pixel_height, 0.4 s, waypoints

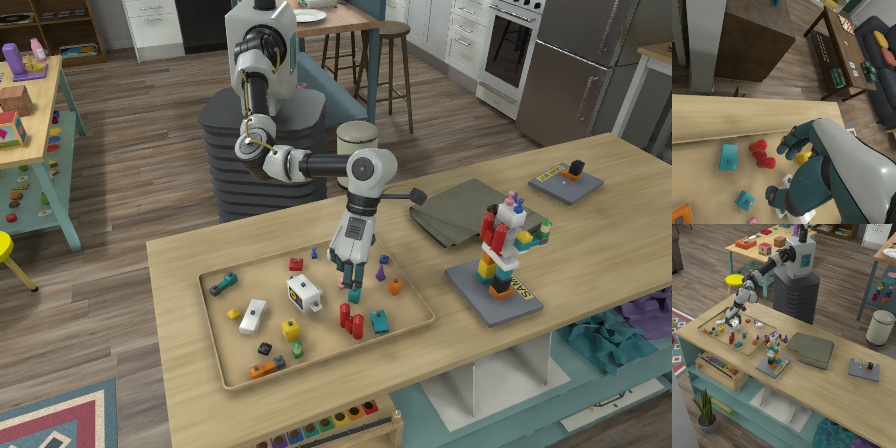R 44 674 702, 2 97 23, -33 22 -92, 43, tips 15 18 125, 24 75 126, 6 76 125, -10 40 66, -22 39 60. Base. Camera 833, 0 62 79, 100 1 0

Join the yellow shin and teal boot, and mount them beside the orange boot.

R317296112489556511501t500500500i500500500m500500500r500500500l500500500 B500500500
